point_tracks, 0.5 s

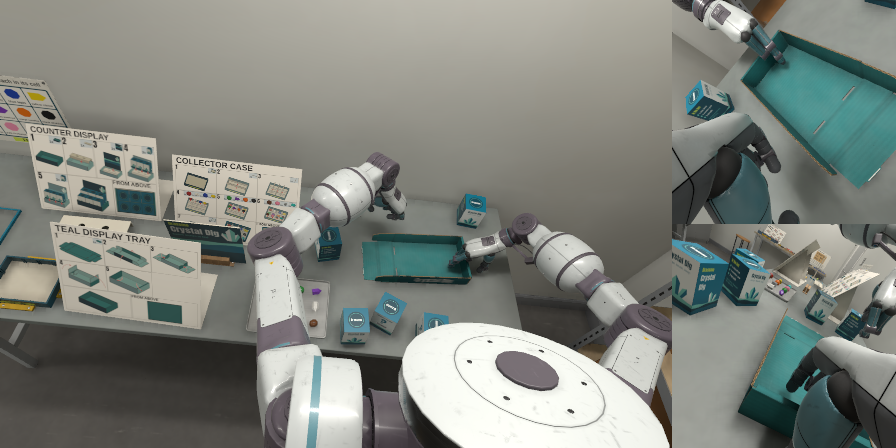R 459 151 1468, -19 61 77, -98 -15 -12, 59, tips 23 4 153, 21 113 154, 9 54 91. L 154 -39 1473, -38 31 87, -90 -35 -27, 32, tips 24 -22 136, 24 -94 138, 8 -54 93. Base. Camera 1269, 9 -58 -81
0: (480.5, 246.4, 1.376)
1: (475.4, 267.2, 1.473)
2: (454.4, 264.1, 1.463)
3: (0.023, 0.004, 0.153)
4: (0.021, 0.113, 0.154)
5: (0.009, 0.054, 0.091)
10: (395.6, 199.9, 1.368)
11: (372.0, 209.3, 1.466)
12: (384.8, 214.6, 1.480)
13: (0.024, -0.022, 0.136)
14: (0.024, -0.094, 0.138)
15: (0.008, -0.054, 0.093)
base: (0.000, 0.000, 0.000)

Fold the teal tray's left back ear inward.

0: (462.6, 249.2, 1.375)
1: (469.1, 268.3, 1.471)
2: (439.4, 267.8, 1.471)
3: (0.022, -0.014, 0.151)
4: (0.021, 0.129, 0.153)
5: (0.009, 0.054, 0.093)
10: (395.7, 199.9, 1.369)
11: (372.1, 209.4, 1.467)
12: (384.9, 214.6, 1.481)
13: (0.024, -0.021, 0.136)
